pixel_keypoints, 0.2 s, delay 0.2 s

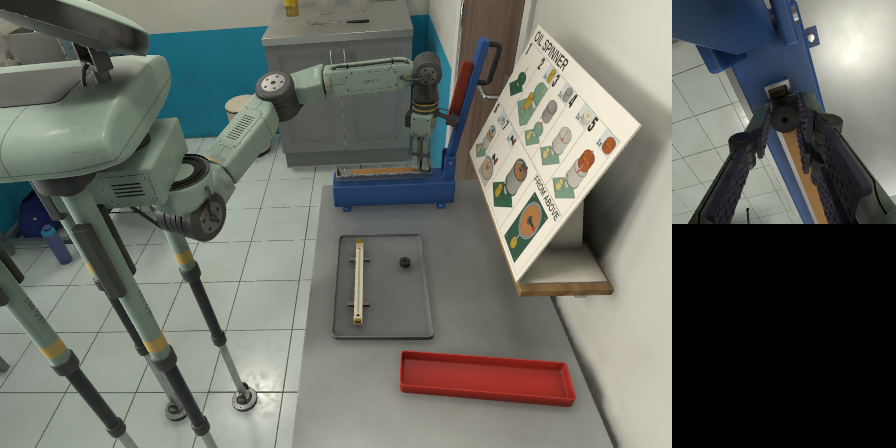R 234 -174 1218, 8 77 64, -37 62 -70, 23. Base. Camera 778, -8 -77 -63

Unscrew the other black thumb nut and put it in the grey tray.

R587342500591397499578410499 B500500500
